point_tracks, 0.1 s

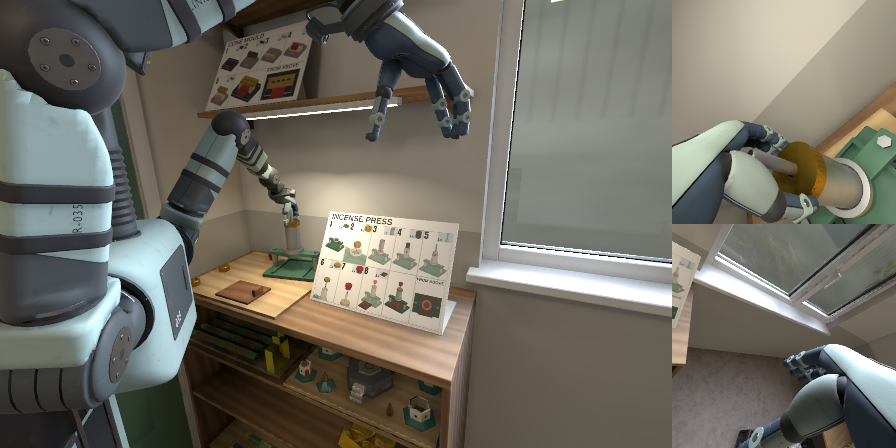R 90 -109 368, 4 96 26, 97 -10 21, 81, tips 13 -10 103, 18 89 104, 3 90 105, -11 90 102. L -168 -9 1165, 5 97 25, -34 25 -90, 50, tips 13 -8 105, 20 -71 105, 5 -70 105, -9 -34 50. Base. Camera 507, -5 -96 -26
0: (414.1, 13.8, 0.336)
1: (371.3, 131.7, 0.357)
2: (450.0, 128.4, 0.378)
3: (0.013, -0.010, 0.103)
4: (0.018, 0.089, 0.104)
5: (0.003, 0.090, 0.105)
6: (-0.011, 0.090, 0.102)
10: (287.1, 188.7, 1.135)
11: (285.3, 223.0, 1.134)
12: (294.2, 218.4, 1.197)
13: (0.013, -0.008, 0.105)
14: (0.020, -0.071, 0.105)
15: (0.005, -0.070, 0.105)
16: (-0.009, -0.034, 0.050)
base: (0.000, 0.000, 0.000)

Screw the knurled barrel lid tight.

0: (414.1, 14.0, 0.336)
1: (371.2, 131.8, 0.357)
2: (449.8, 128.5, 0.379)
10: (287.2, 188.4, 1.136)
11: (284.0, 221.8, 1.148)
12: (295.9, 218.8, 1.184)
13: (0.013, -0.026, 0.103)
14: (0.020, -0.061, 0.105)
15: (0.005, -0.059, 0.103)
16: (-0.009, -0.035, 0.048)
